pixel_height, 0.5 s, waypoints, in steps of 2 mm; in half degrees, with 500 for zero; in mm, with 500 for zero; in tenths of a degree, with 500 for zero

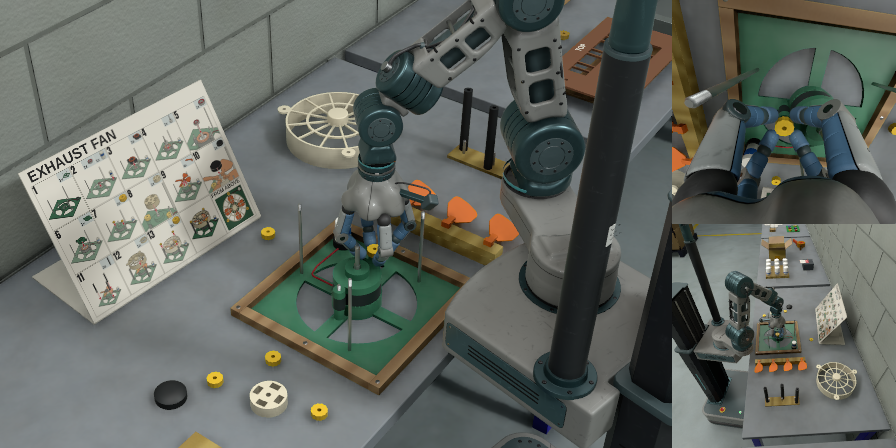R 61 1138 1355, 0 100 0, -97 0 -26, 28, tips 0 -23 156, 24 0 157, 0 23 157, -24 0 157. Base. Camera 2024, 0 63 78, 100 0 0

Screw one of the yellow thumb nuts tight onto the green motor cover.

R373247443500469500477t500508501i496500501m500491501r509500501 B500500500
